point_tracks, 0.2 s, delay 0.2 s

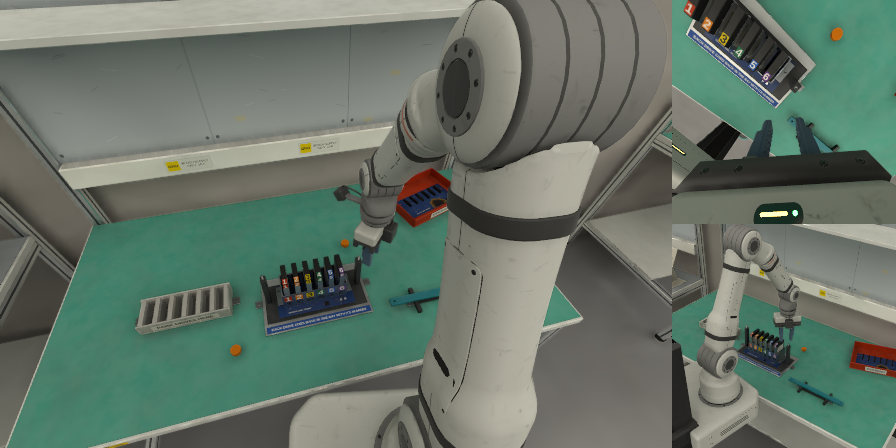R 82 70 728, -1 69 72, 49 -63 61, 33. Base. Camera 775, 0 -68 -73
0: (375.1, 216.6, 0.642)
1: (365.2, 260.8, 0.713)
2: (374.7, 245.4, 0.744)
base: (0.000, 0.000, 0.000)

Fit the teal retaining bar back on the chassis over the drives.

0: (425.4, 216.4, 0.644)
1: (415.4, 261.4, 0.713)
2: (414.1, 243.8, 0.749)
